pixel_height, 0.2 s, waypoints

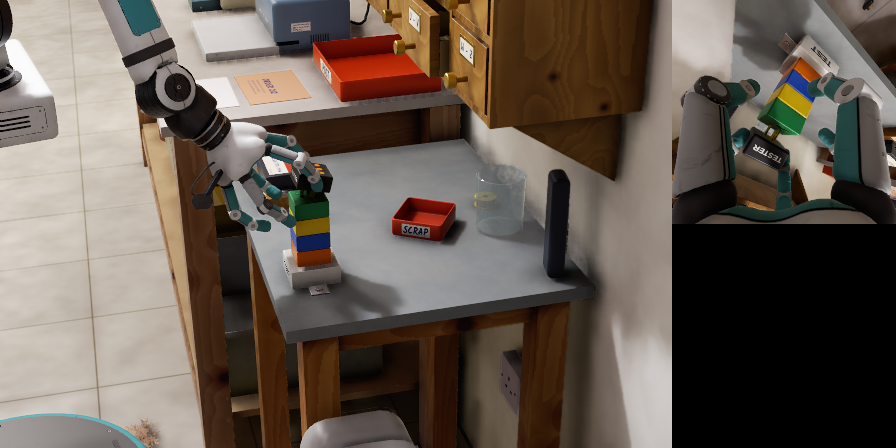R -94 731 1538, 65 75 13, -1 -16 99, 96, tips 0 -56 147, 53 -17 147, 33 46 147, -33 45 146, -53 -17 147. Base. Camera 872, -1 45 89, 100 3 0

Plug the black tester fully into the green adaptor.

R288196141500500500498t500499500i500500500m500500500r500495499l502504500 B500500500
